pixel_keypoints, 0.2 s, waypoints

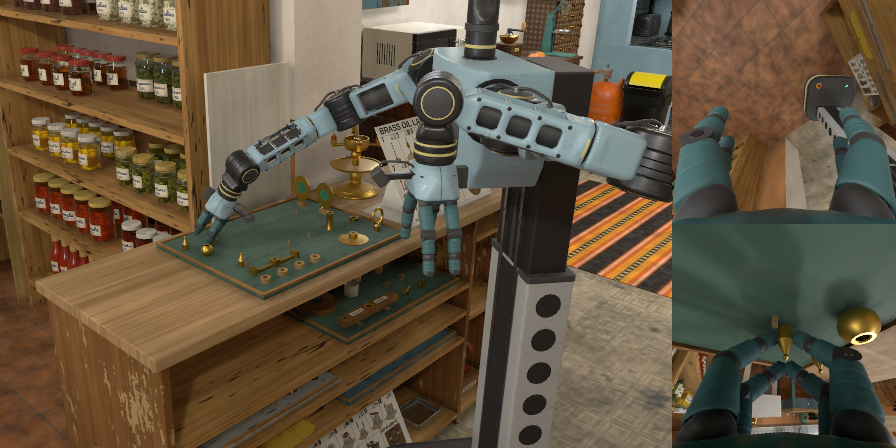R -341 27 1844, -50 75 42, -22 36 -91, 11, tips 19 -12 131, 19 15 131, -19 7 128, -19 -5 128. L 136 34 1041, -1 93 37, -16 -37 92, 112, tips 19 66 131, 19 -66 131, -19 -66 131, -19 66 131. Base. Camera 751, 1 -93 -37

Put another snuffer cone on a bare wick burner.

R389454497370505495368509500t500510496i500483493m500493497r500508496 L596417500579508500604561500 B500500500
